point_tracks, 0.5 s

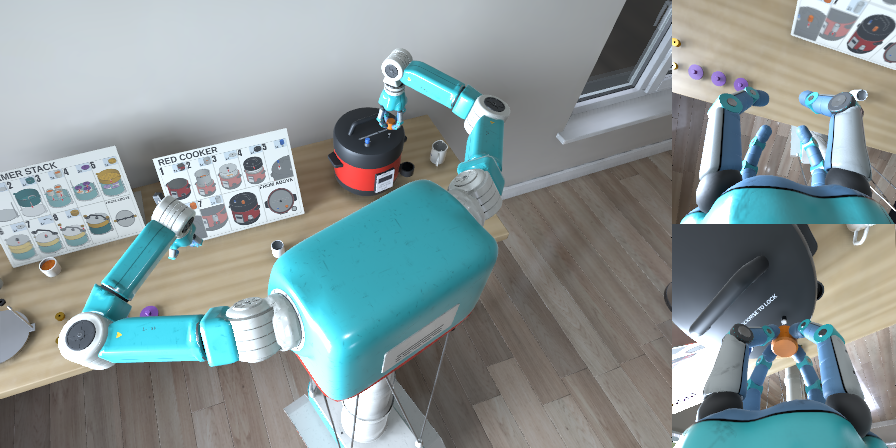R 171 -318 1559, 0 59 81, 54 68 -50, 20, tips 0 -16 123, 17 0 123, 0 18 122, -17 0 122. L -396 41 1261, -24 27 93, 20 -93 32, 48, tips 0 31 123, 30 0 123, 0 -31 123, -31 0 123. Base. Camera 1356, -1 -59 -80
0: (393.2, 90.6, 1.462)
1: (385.9, 117.7, 1.569)
2: (393.5, 125.2, 1.549)
3: (0.000, -0.016, 0.123)
4: (0.017, 0.000, 0.123)
5: (0.000, 0.018, 0.122)
6: (-0.017, 0.000, 0.122)
10: (175.7, 226.6, 1.149)
11: (182.6, 226.7, 1.272)
12: (174.5, 251.8, 1.250)
13: (0.000, 0.031, 0.123)
14: (0.030, 0.000, 0.123)
15: (0.000, -0.031, 0.123)
16: (-0.031, 0.000, 0.123)
base: (0.000, 0.000, 0.000)

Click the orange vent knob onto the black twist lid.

0: (392.7, 92.7, 1.469)
1: (386.8, 120.9, 1.573)
2: (391.6, 125.7, 1.560)
3: (0.000, 0.002, 0.112)
4: (-0.009, 0.001, 0.107)
5: (-0.002, -0.008, 0.107)
6: (0.005, 0.001, 0.110)
10: (175.7, 226.7, 1.149)
11: (182.6, 226.7, 1.272)
12: (174.4, 251.8, 1.250)
15: (0.000, -0.030, 0.123)
16: (-0.032, 0.000, 0.123)
